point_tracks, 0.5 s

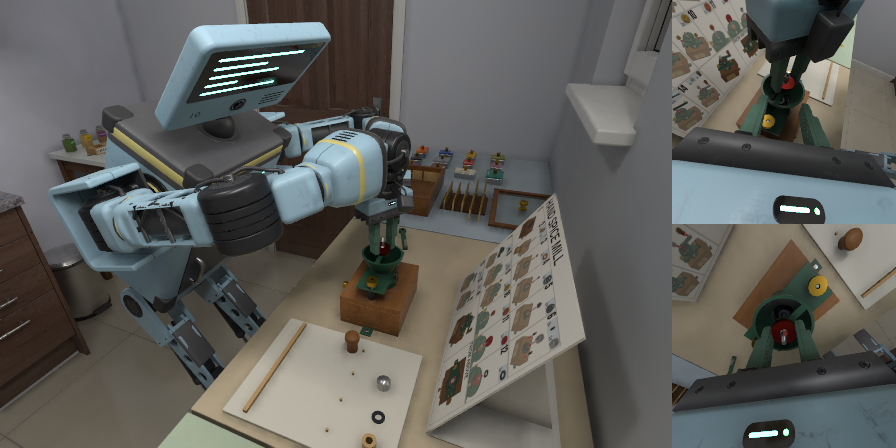R 98 44 788, 3 88 47, -84 28 -46, 31. L 110 -15 841, -12 85 -51, -99 -4 15, 44. Base. Camera 577, -3 -88 -48
0: (383.4, 191.8, 0.731)
1: (390.9, 240.5, 0.799)
2: (372.1, 247.7, 0.776)
10: (386.1, 174.4, 0.902)
11: (369.3, 215.5, 0.846)
12: (398.1, 216.7, 0.836)
base: (0.000, 0.000, 0.000)

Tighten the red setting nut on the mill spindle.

0: (383.5, 191.7, 0.731)
1: (391.1, 242.5, 0.792)
2: (372.0, 245.6, 0.784)
10: (386.5, 174.5, 0.902)
11: (369.8, 215.7, 0.845)
12: (398.5, 216.9, 0.836)
